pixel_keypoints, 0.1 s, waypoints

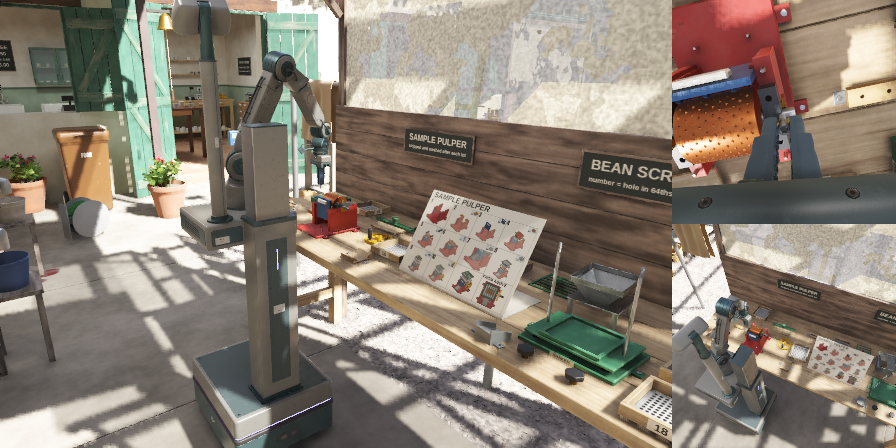R -67 -186 2043, 0 95 32, -47 -28 84, 9. Base. Camera 652, 0 -95 -31

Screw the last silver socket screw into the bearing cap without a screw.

R485398495485439498483438492
